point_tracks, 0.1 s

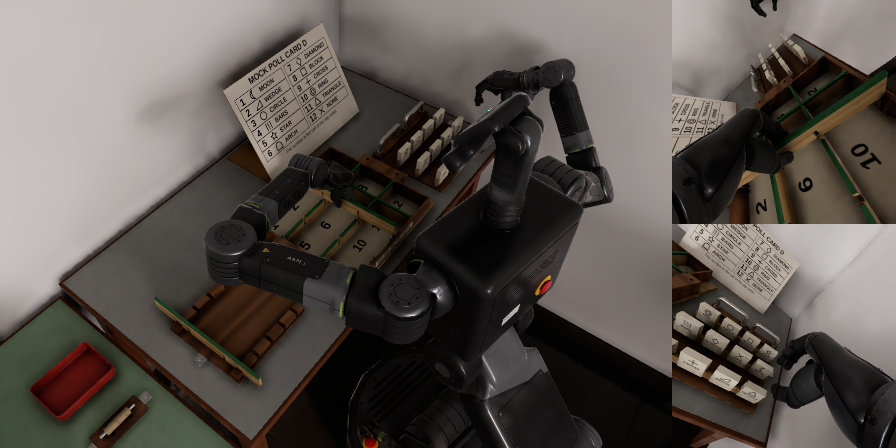R 431 -338 1570, -20 50 84, -77 -61 18, 30, tips 15 24 124, 24 70 125, 6 69 125, -10 40 66, -22 39 60. L 13 -58 1434, 1 62 79, -60 63 -49, 1, tips 14 -38 125, 23 -55 125, 6 -54 125, -10 -43 56, -22 -42 51. Base. Camera 1150, 1 -64 -77
0: (505.3, 73.7, 1.469)
1: (493.1, 109.5, 1.565)
2: (478.8, 99.4, 1.574)
3: (0.015, 0.024, 0.124)
4: (0.024, 0.070, 0.125)
5: (0.006, 0.069, 0.125)
6: (-0.010, 0.040, 0.066)
7: (-0.022, 0.039, 0.060)
10: (339.5, 168.7, 1.339)
11: (337.4, 203.2, 1.428)
12: (342.3, 198.2, 1.439)
13: (0.014, -0.038, 0.125)
14: (0.023, -0.055, 0.125)
15: (0.006, -0.054, 0.125)
16: (-0.010, -0.043, 0.056)
17: (-0.022, -0.042, 0.051)
base: (0.000, 0.000, 0.000)

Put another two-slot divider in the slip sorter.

0: (505.3, 73.7, 1.469)
1: (493.1, 109.5, 1.565)
2: (478.7, 99.4, 1.574)
6: (-0.010, 0.040, 0.065)
7: (-0.021, 0.039, 0.060)
10: (339.2, 168.0, 1.341)
11: (337.6, 202.7, 1.429)
12: (342.4, 198.1, 1.439)
13: (0.015, -0.052, 0.120)
14: (0.023, -0.049, 0.123)
15: (0.006, -0.048, 0.122)
